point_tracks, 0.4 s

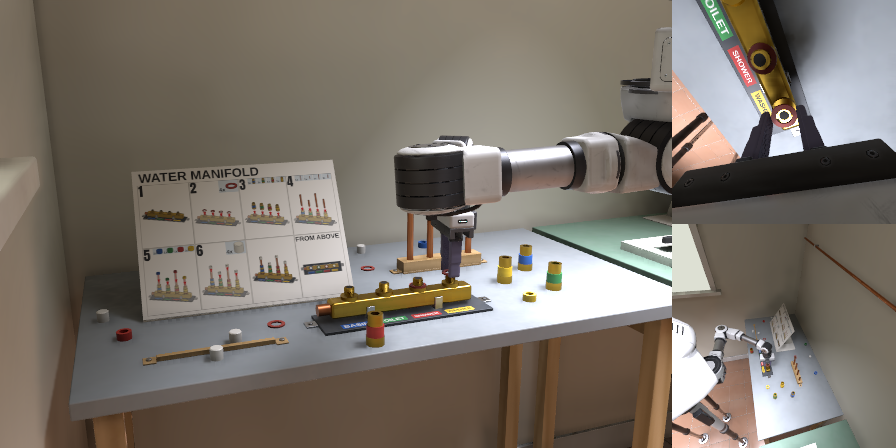R 223 85 1269, 1 97 25, -18 -24 95, 32. Base. Camera 1292, -2 -97 -24
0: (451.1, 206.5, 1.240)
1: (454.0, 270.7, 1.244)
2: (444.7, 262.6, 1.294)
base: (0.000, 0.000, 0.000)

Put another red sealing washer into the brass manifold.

0: (450.9, 215.4, 1.244)
1: (450.9, 276.6, 1.264)
2: (447.3, 273.3, 1.284)
